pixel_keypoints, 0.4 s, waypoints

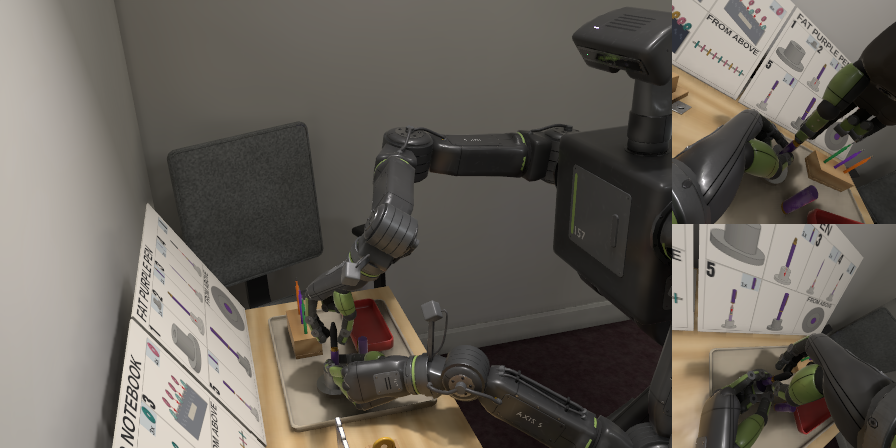R -4 181 1111, 7 92 39, -89 -12 44, 17, tips 15 31 124, 24 63 125, 6 64 125, -10 40 65, -22 39 59. L 4 229 1131, -51 -4 86, 83 -27 48, 0, tips 15 -39 123, 16 -60 125, 7 -45 63, -10 -43 56, -22 -42 51. Base. Camera 723, -7 -91 -41

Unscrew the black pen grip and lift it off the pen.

R492567499499669498494658503t500507500i500493500m500492500r499500502l500500501 L542728499507698500495707498t504463479i512552460r500500500l500500500 B500500500
